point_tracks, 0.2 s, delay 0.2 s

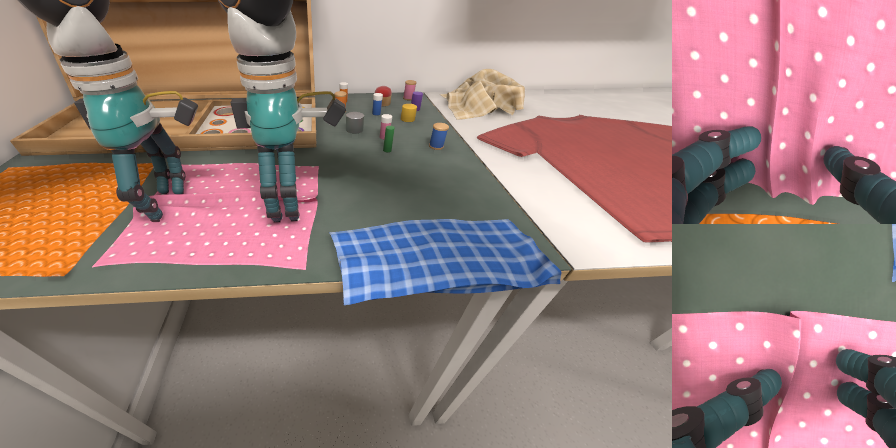R -71 -44 419, 1 74 67, 6 67 -74, 35, tips 0 -10 145, 12 41 146, -12 42 146. L -247 -42 416, -1 74 67, 7 67 -74, 42, tips 0 34 146, 12 -23 147, -12 -26 146. Base. Head -3 42. Camera 265, 0 -74 -67
0: (272.8, 108.6, 0.339)
1: (286.8, 181.7, 0.440)
2: (284.4, 204.3, 0.399)
3: (0.000, -0.010, 0.145)
4: (0.012, 0.041, 0.146)
5: (-0.012, 0.042, 0.146)
10: (120.3, 109.6, 0.335)
11: (153.1, 207.6, 0.393)
12: (169.2, 181.5, 0.438)
13: (0.000, 0.034, 0.146)
14: (0.012, -0.023, 0.147)
15: (-0.012, -0.026, 0.146)
base: (0.000, 0.000, 0.000)
head: (-0.053, 0.733)

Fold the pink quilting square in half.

0: (273.0, 110.2, 0.340)
1: (286.9, 183.7, 0.439)
2: (284.8, 203.6, 0.403)
3: (0.000, -0.004, 0.145)
4: (0.012, 0.040, 0.147)
5: (-0.012, 0.041, 0.146)
10: (121.0, 112.3, 0.336)
11: (155.8, 205.6, 0.400)
12: (167.1, 187.3, 0.432)
13: (0.000, 0.022, 0.143)
14: (0.012, -0.014, 0.145)
15: (-0.012, -0.018, 0.145)
